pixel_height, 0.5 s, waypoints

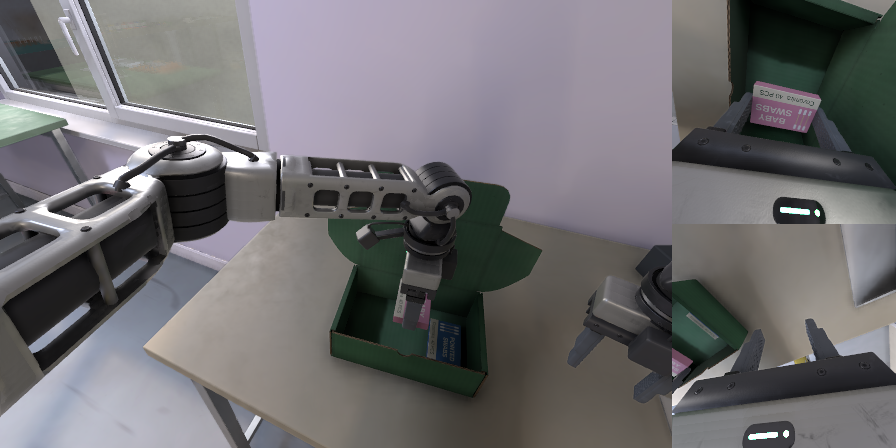R 336 384 191, 0 100 0, 78 0 -63, 58. L 127 420 331, 0 100 1, 29 -1 96, 81. Base. Camera 527, 0 62 78, 100 0 0

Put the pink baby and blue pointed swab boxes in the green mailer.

R608371143500500500491 L406324037500500500499 B500500500
